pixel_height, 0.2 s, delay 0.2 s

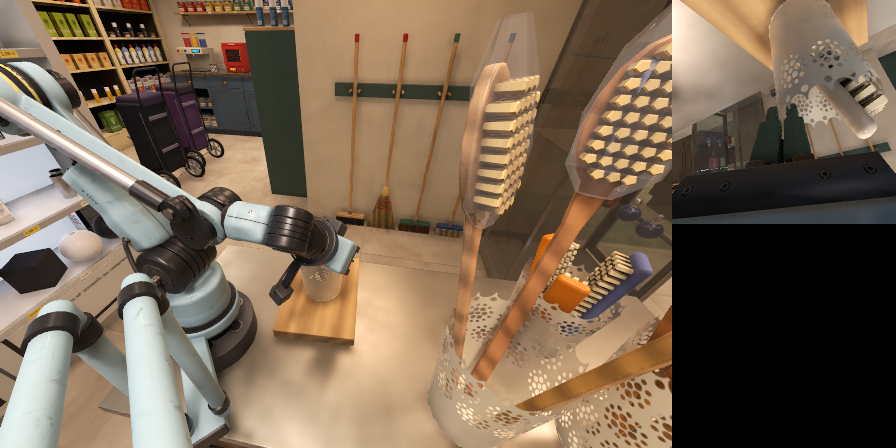R 9 335 355, 29 75 60, -85 -8 51, 8. Camera 482, 0 59 81, 100 0 0

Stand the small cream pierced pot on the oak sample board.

R340256142499500502492
